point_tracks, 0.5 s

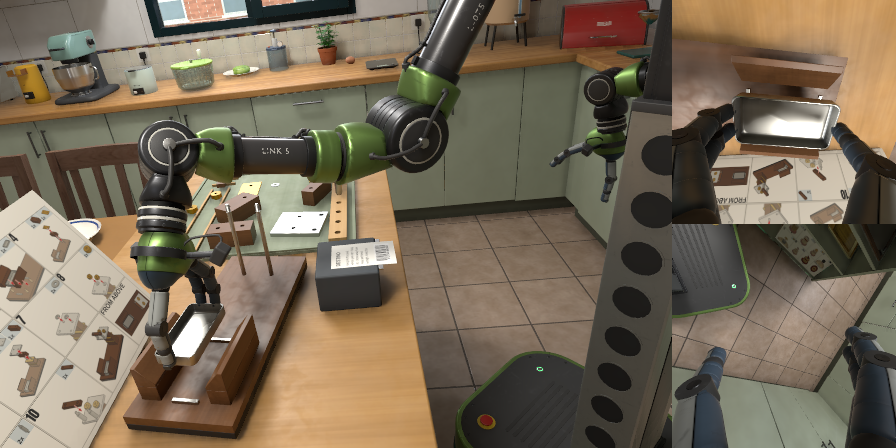R 619 -116 1189, -14 66 74, -58 -66 47, 126, tips 0 -75 146, 12 74 147, -12 74 147. L -204 141 655, 11 87 47, -18 49 -86, 105, tips 0 62 145, 12 -60 146, -12 -60 146. Base. Camera 1386, -11 -87 -47
0: (606.9, 139.7, 1.100)
1: (604.5, 195.4, 1.154)
2: (556.5, 159.9, 1.224)
3: (0.000, -0.075, 0.146)
4: (0.012, 0.074, 0.147)
5: (-0.012, 0.074, 0.147)
10: (163.9, 251.4, 0.598)
11: (166.9, 356.9, 0.602)
12: (206.9, 296.4, 0.708)
13: (0.000, 0.062, 0.145)
14: (0.012, -0.060, 0.146)
15: (-0.012, -0.060, 0.146)
base: (0.000, 0.000, 0.000)

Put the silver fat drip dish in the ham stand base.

0: (607.0, 139.7, 1.100)
1: (604.6, 195.4, 1.154)
2: (556.6, 159.9, 1.224)
10: (168.3, 266.1, 0.610)
11: (174.0, 365.3, 0.619)
12: (208.1, 311.2, 0.713)
13: (0.000, 0.048, 0.147)
14: (0.012, -0.047, 0.148)
15: (-0.012, -0.047, 0.148)
